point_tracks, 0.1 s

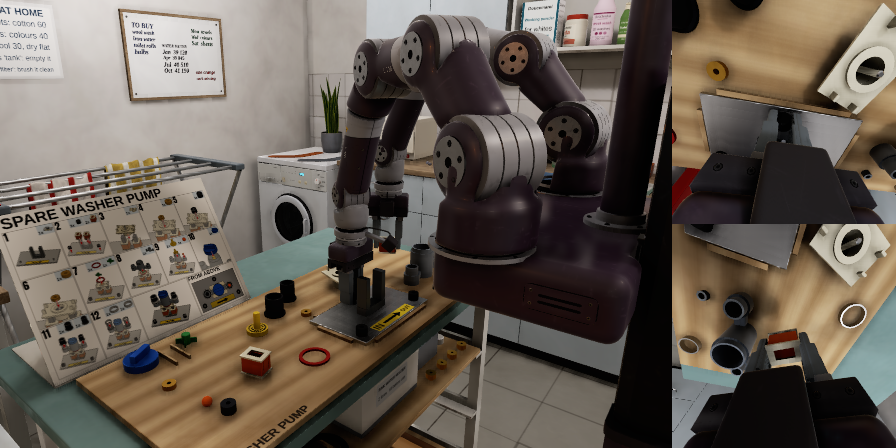R 127 46 1191, 1 96 28, -98 -4 19, 42. L 32 153 1031, 1 96 29, 63 -23 74, 20. Base. Camera 482, -1 -96 -29
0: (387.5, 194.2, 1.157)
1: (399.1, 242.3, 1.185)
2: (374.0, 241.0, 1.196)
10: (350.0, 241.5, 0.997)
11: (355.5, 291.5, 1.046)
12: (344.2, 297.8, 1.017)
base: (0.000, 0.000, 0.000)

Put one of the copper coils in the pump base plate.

0: (387.6, 194.1, 1.156)
1: (397.2, 242.1, 1.185)
2: (376.1, 241.0, 1.195)
10: (350.4, 240.6, 0.996)
11: (359.7, 288.3, 1.057)
12: (339.8, 299.4, 1.005)
